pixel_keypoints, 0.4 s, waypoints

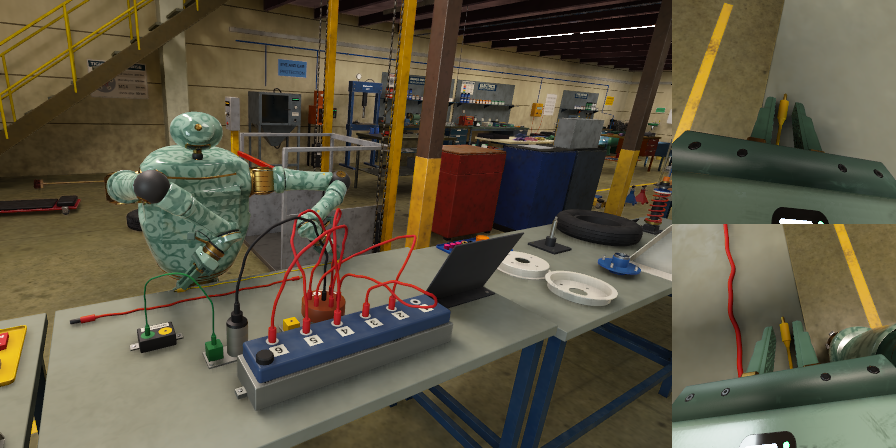R -485 190 1270, -65 75 -14, -50 -28 82, 23. L 13 128 1560, 57 59 57, 51 29 -81, 22. Base. Camera 627, 6 -95 -31

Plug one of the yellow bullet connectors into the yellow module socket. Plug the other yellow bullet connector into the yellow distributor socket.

R374549504349596503347588503 L484525503505554502500548502 B500500500
